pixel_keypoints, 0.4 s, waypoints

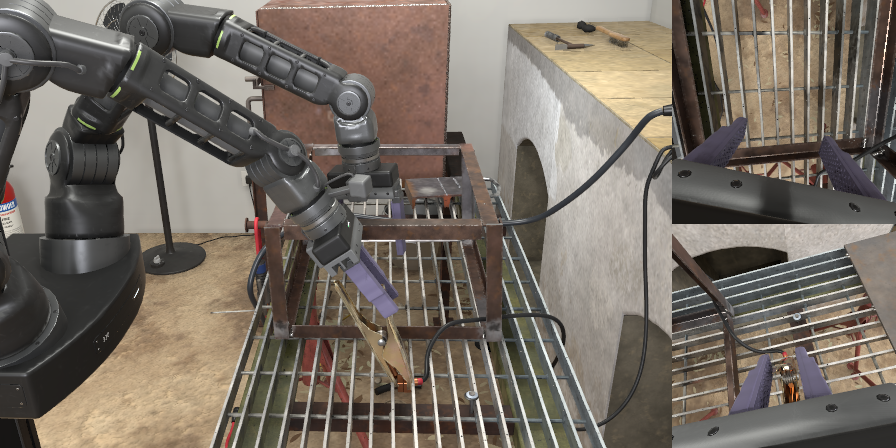R 74 110 975, 59 75 29, -8 41 -91, 30. L 64 38 1167, 14 91 38, 94 0 -35, 90. Camera 642, -3 -91 -41

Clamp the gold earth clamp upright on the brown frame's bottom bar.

R503526502552605500552629504 L527435500566532500506531500
